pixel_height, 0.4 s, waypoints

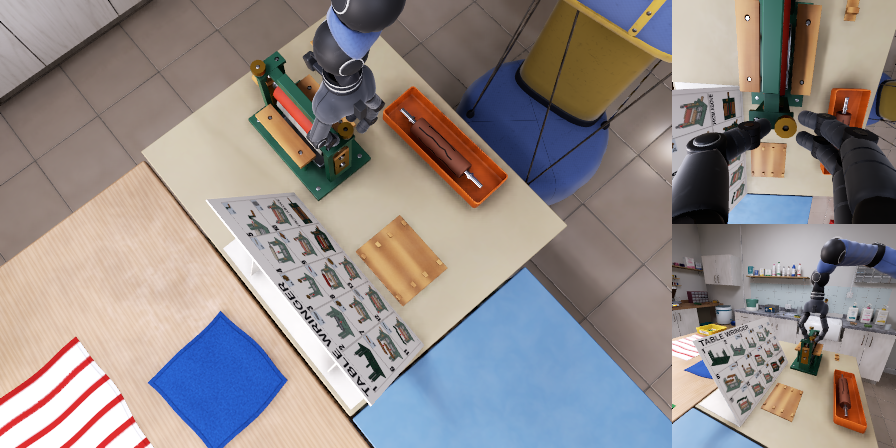R -11 899 413, 0 100 0, 77 0 64, 34, tips 0 -28 176, 15 28 178, -15 28 178. Base. Camera 1107, -3 97 25, 100 3 0

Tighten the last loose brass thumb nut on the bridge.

R358127210t500499500i500500500m500499500 B500500500
